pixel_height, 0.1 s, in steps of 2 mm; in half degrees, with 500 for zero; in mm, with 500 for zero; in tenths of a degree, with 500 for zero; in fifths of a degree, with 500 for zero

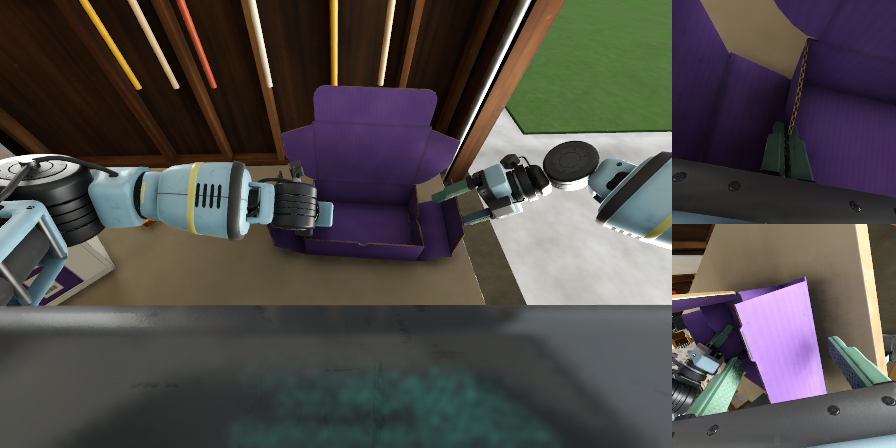R 248 457 345, -72 69 7, 69 72 -7, 97. L -59 511 365, 4 86 51, 100 1 -8, 3. Base. Head 0 56. Camera 1400, 0 83 56, 100 0 0

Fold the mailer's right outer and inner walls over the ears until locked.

R437209471500500500500 L310219440499500501497 B500500500 E500500
